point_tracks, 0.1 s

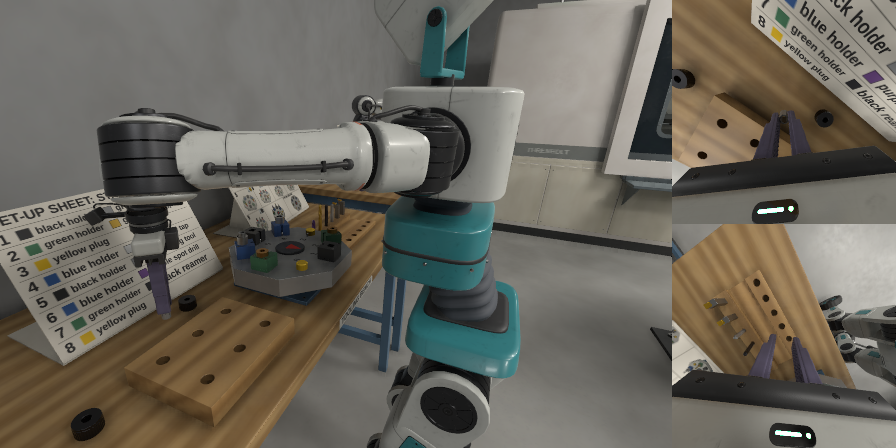R 82 -128 1152, -2 94 35, 48 31 -82, 30. L -350 162 691, -2 93 35, -37 -34 87, 16. Base. Camera 472, 2 -94 -35
0: (360.6, 149.4, 1.110)
1: (355.2, 183.6, 1.172)
2: (363.0, 186.8, 1.131)
10: (153.0, 249.3, 0.648)
11: (163.6, 298.0, 0.707)
12: (162.3, 307.7, 0.675)
base: (0.000, 0.000, 0.000)

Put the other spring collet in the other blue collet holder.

0: (360.6, 149.4, 1.110)
1: (355.2, 183.6, 1.172)
2: (363.1, 186.8, 1.132)
10: (153.7, 222.4, 0.640)
11: (164.4, 275.8, 0.692)
12: (163.2, 280.7, 0.674)
